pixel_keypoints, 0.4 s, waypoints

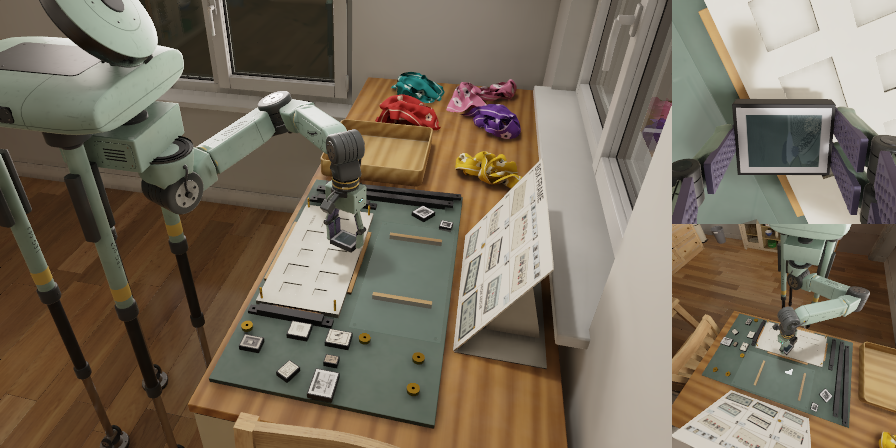R 26 30 1353, 2 81 58, -80 -33 49, 65. Base. Camera 922, -2 -81 -59

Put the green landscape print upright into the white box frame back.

R499415587512476592487470574
